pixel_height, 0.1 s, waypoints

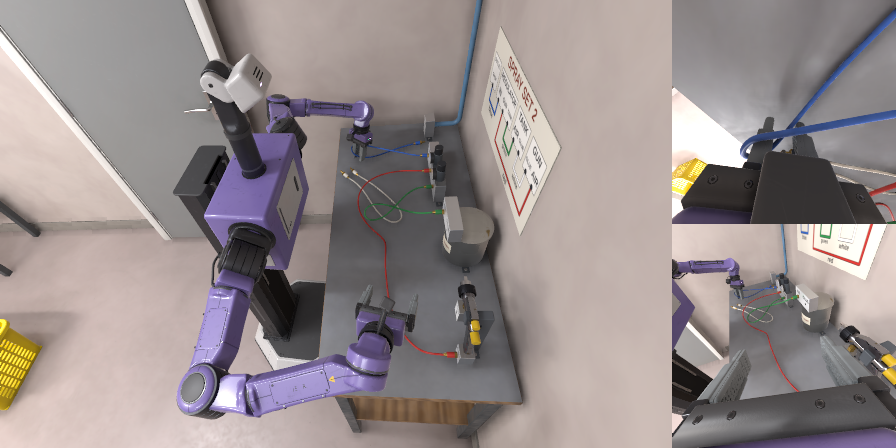R 35 751 379, 30 42 86, 95 -4 -31, 94. L -28 1049 1221, -15 98 -15, 72 0 -70, 28. Base. Camera 1080, -10 77 63, 99 12 0

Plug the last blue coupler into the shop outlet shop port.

R390296330500500500500 L358152051499500500502 B500500501
